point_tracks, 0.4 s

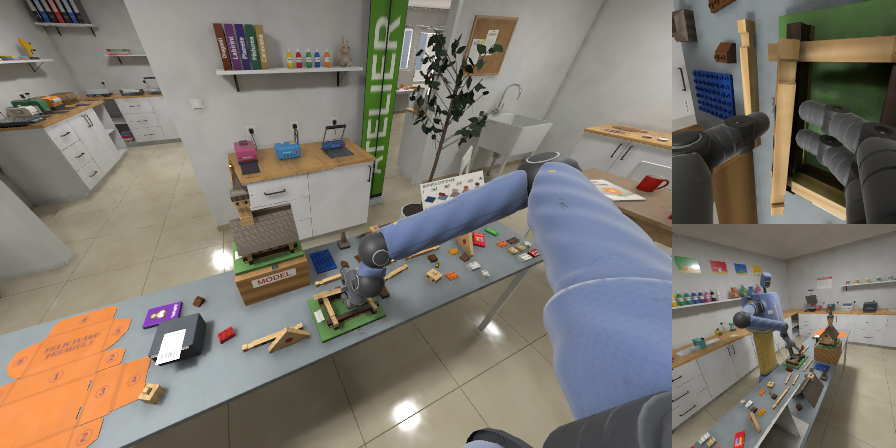R 39 241 836, -19 33 93, 27 92 -27, 27, tips 0 -26 176, 15 24 178, -15 23 178. Base. Camera 773, 0 -79 -61
0: (354.0, 285.5, 0.725)
1: (343.7, 281.4, 0.843)
2: (347.2, 294.0, 0.830)
3: (0.000, -0.026, 0.176)
4: (0.015, 0.024, 0.178)
5: (-0.015, 0.023, 0.178)
base: (0.000, 0.000, 0.000)

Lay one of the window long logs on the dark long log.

0: (354.1, 285.5, 0.725)
1: (344.3, 283.3, 0.841)
2: (346.7, 292.1, 0.832)
3: (0.000, -0.019, 0.176)
4: (0.015, 0.016, 0.178)
5: (-0.015, 0.016, 0.178)
